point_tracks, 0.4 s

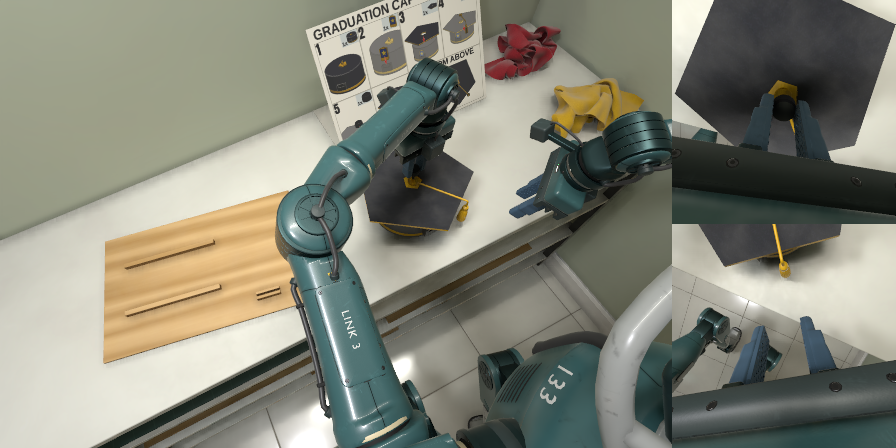R 328 -39 666, -24 30 92, 47 -80 38, 34. L 156 -113 752, 5 47 88, 85 -49 21, 22. Base. Camera 754, -7 -47 -88
0: (577.2, 171.8, 0.555)
1: (516.5, 213.0, 0.655)
2: (525.0, 189.4, 0.676)
10: (422.1, 124.1, 0.646)
11: (421.5, 161.3, 0.756)
12: (404.5, 171.0, 0.748)
base: (0.000, 0.000, 0.000)

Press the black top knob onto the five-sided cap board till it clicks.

0: (577.2, 171.6, 0.555)
1: (516.5, 212.8, 0.655)
2: (525.0, 189.3, 0.676)
10: (421.6, 132.9, 0.662)
11: (419.1, 169.3, 0.771)
12: (406.4, 176.5, 0.764)
